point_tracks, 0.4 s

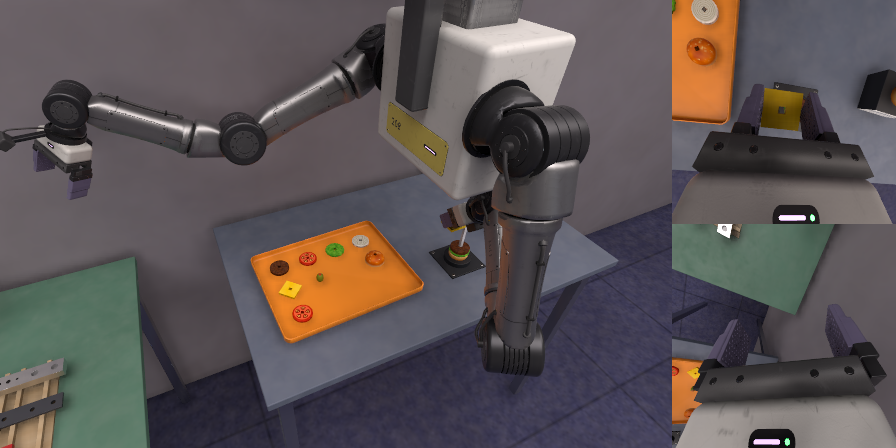R -582 -96 827, -44 75 49, -79 -58 19, 94. L 320 -17 1061, -28 18 94, 91 -27 32, 47. Base. Camera 846, 0 -77 -64
0: (65.5, 127.8, 0.768)
1: (78.0, 192.7, 0.816)
2: (42.2, 162.6, 0.837)
10: (481.0, 207.3, 0.948)
11: (462.8, 213.7, 1.071)
12: (442.9, 220.1, 1.050)
base: (0.000, 0.000, 0.000)

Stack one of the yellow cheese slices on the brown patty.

0: (65.4, 127.9, 0.768)
1: (77.8, 192.7, 0.816)
2: (42.1, 162.6, 0.837)
10: (495.3, 204.1, 0.964)
11: (474.9, 211.1, 1.087)
12: (458.2, 216.2, 1.069)
